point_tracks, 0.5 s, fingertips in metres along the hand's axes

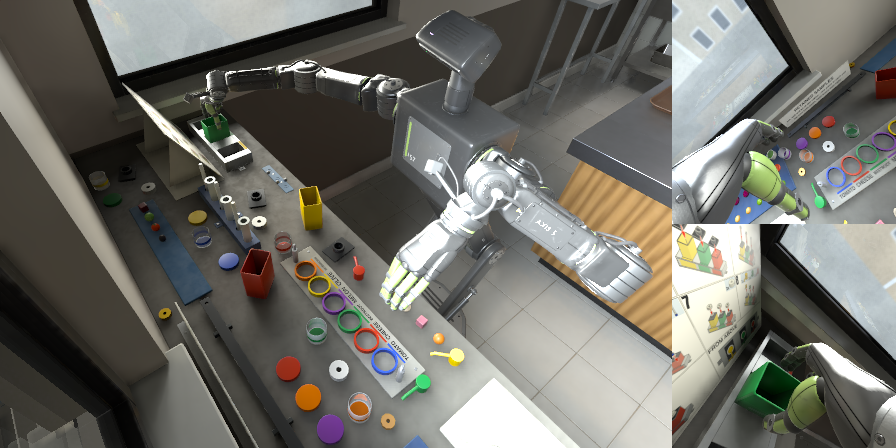R -460 -389 1522, 0 65 76, -59 -61 53, 76, tips 15 1 124, 24 92 126, 7 92 125, -10 40 63, -22 39 57. L 139 103 745, -1 68 73, 85 -38 36, 96, tips 15 12 123, 21 -106 124, 4 -106 125, -13 -107 122, -28 -104 102. Base. Camera 962, 1 -68 -73
0: (204.7, 90.6, 1.431)
1: (218.0, 125.6, 1.497)
2: (207.0, 113.3, 1.547)
3 thumb: (0.015, 0.001, 0.124)
4 index: (0.024, 0.092, 0.126)
5 middle: (0.007, 0.092, 0.125)
6 ring: (-0.010, 0.040, 0.063)
7 little: (-0.022, 0.039, 0.057)
10: (421.6, 235.9, 0.657)
11: (435.1, 265.8, 0.766)
12: (385.4, 292.9, 0.724)
13 thumb: (0.015, 0.012, 0.123)
14 index: (0.021, -0.106, 0.124)
15 middle: (0.004, -0.106, 0.125)
16 ring: (-0.013, -0.107, 0.122)
17 little: (-0.028, -0.104, 0.102)
base: (0.000, 0.000, 0.000)

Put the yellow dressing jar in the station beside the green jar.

0: (214.3, 88.3, 1.367)
1: (232.1, 123.1, 1.440)
2: (211.5, 114.2, 1.475)
3 thumb: (0.015, -0.001, 0.124)
4 index: (0.024, 0.094, 0.126)
5 middle: (0.007, 0.094, 0.125)
6 ring: (-0.010, 0.040, 0.065)
7 little: (-0.021, 0.039, 0.059)
10: (422.1, 235.8, 0.657)
11: (435.5, 265.7, 0.766)
12: (385.9, 292.8, 0.724)
